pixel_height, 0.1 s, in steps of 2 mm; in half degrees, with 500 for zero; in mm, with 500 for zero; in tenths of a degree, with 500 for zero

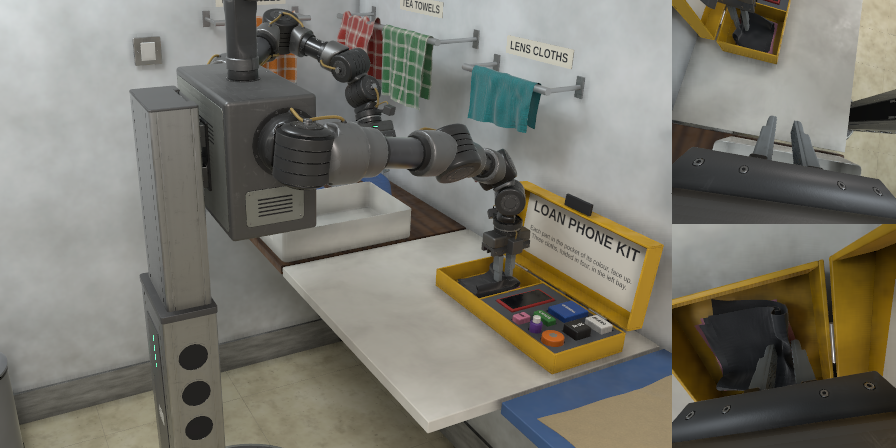R 421 827 1617, 2 100 2, 90 -3 44, 22. L 120 618 1815, 22 87 -45, -90 0 -44, 22. Base. Camera 1648, 0 39 92, 100 -1 0

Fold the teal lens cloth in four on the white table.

R504273411502500496500 L379168515 B500500500
